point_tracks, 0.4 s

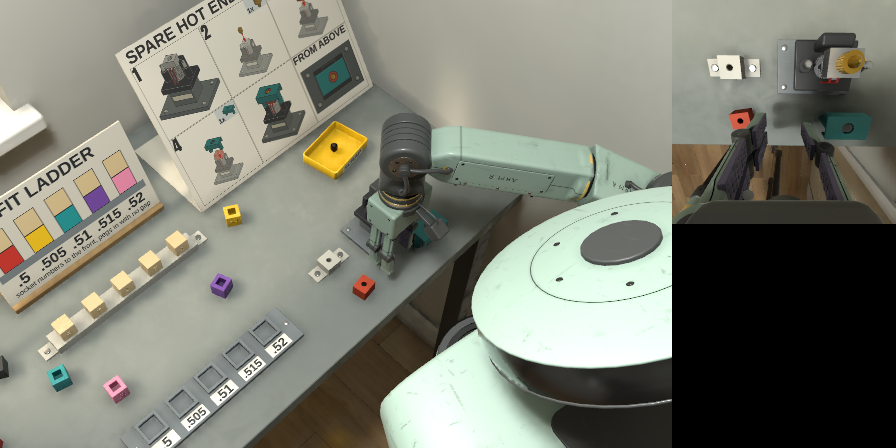R 91 39 1261, 0 57 82, 71 -58 41, 44. Base. Camera 1919, 0 -57 -82
0: (398.3, 202.7, 1.163)
1: (379.1, 260.0, 1.248)
2: (406.7, 235.9, 1.274)
base: (0.000, 0.000, 0.000)

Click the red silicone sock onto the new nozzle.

0: (393.7, 206.0, 1.159)
1: (371.7, 260.1, 1.248)
2: (405.5, 242.0, 1.268)
